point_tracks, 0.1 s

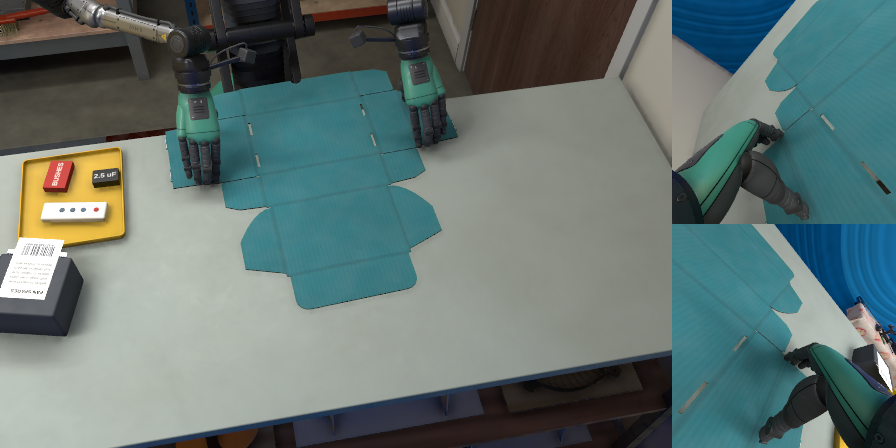R -246 -136 1388, -13 52 85, 23 85 -48, 96, tips 15 -12 123, 21 105 124, 4 106 125, -13 107 122, -28 104 102. L 156 -210 1444, 7 48 87, -23 -84 48, 96, tips 15 12 123, 21 -104 125, 4 -107 125, -13 -107 122, -28 -104 102. Base. Camera 1885, 1 -57 -82
0: (206.3, 112.5, 1.286)
1: (203.1, 129.2, 1.416)
2: (211.8, 177.3, 1.360)
3: (0.015, -0.012, 0.123)
4: (0.021, 0.105, 0.124)
5: (0.004, 0.106, 0.125)
6: (-0.013, 0.107, 0.122)
7: (-0.028, 0.104, 0.102)
10: (413.8, 79.2, 1.339)
11: (404.6, 96.4, 1.472)
12: (420.8, 141.2, 1.416)
13: (0.015, 0.012, 0.123)
14: (0.021, -0.104, 0.125)
15: (0.004, -0.107, 0.125)
16: (-0.013, -0.107, 0.122)
17: (-0.028, -0.104, 0.102)
base: (0.000, 0.000, 0.000)

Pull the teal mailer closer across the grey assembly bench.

0: (205.7, 110.0, 1.292)
1: (203.2, 126.6, 1.421)
2: (210.8, 174.5, 1.365)
4: (0.022, 0.108, 0.124)
10: (413.5, 78.7, 1.342)
11: (404.7, 95.9, 1.475)
12: (420.4, 140.6, 1.418)
14: (0.022, -0.110, 0.123)
